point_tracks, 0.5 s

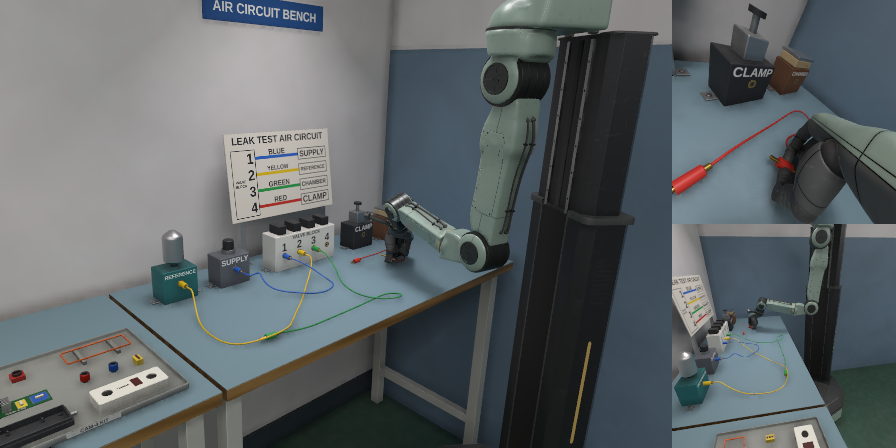R 184 128 1727, -16 93 32, 38 -24 89, 0, tips 23 44 127, 25 70 130, 8 52 78, -14 50 70. Base. Camera 1413, 3 -96 -28
0: (396.4, 227.9, 1.688)
1: (388.6, 261.9, 1.718)
2: (390.3, 260.1, 1.736)
3: (0.023, 0.044, 0.127)
4: (0.025, 0.070, 0.130)
5: (0.008, 0.052, 0.078)
6: (-0.014, 0.050, 0.070)
base: (0.000, 0.000, 0.000)

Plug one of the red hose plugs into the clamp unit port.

0: (398.2, 209.8, 1.698)
1: (388.1, 244.0, 1.720)
2: (390.2, 243.0, 1.737)
3: (0.027, 0.072, 0.110)
4: (0.031, 0.042, 0.110)
5: (0.008, 0.053, 0.076)
6: (-0.014, 0.051, 0.068)
